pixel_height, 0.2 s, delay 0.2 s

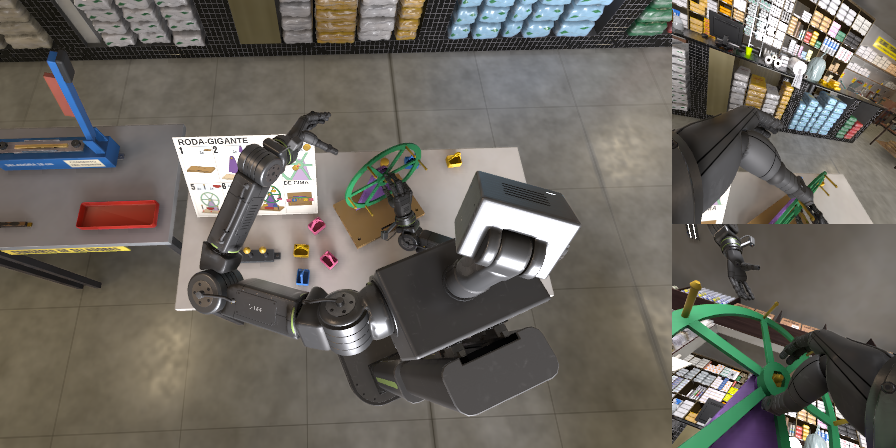R 161 1003 523, -49 -8 87, 9 -99 -4, 55, tips 13 5 104, 20 73 105, 5 73 106, -8 34 55, -18 33 50. L -8 724 503, 87 47 17, 19 0 -98, 81, tips 13 10 103, 18 -89 104, 3 -89 105, -11 -90 102, -24 -88 86. Base. Camera 1228, 1 93 36, 100 -1 0

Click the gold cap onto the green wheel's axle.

R405183242489497489491t500507500i500494500m500495499r500500500l500501500 L329132505500500500500 B500500500
